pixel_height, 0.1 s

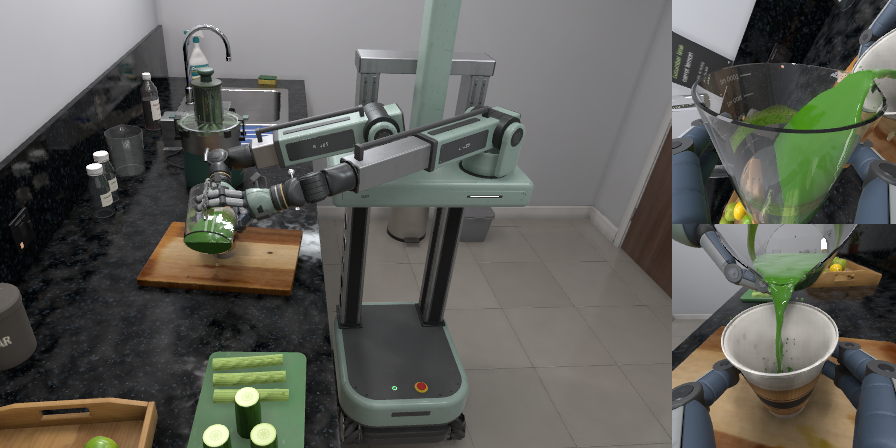R -264 705 1101, 17 34 -92, -98 0 -18, 71, tips 0 -46 146, 12 43 147, -12 41 146. L -256 607 995, -94 31 -10, 23 86 45, 107, tips 0 64 146, 12 -60 147, -12 -60 147. Camera 797, 2 52 85, 100 -5 0

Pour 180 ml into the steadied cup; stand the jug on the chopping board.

R220228092500500500497t500502500i500498500m500499500 L212215192496500500485t500462499i500528501m500529501
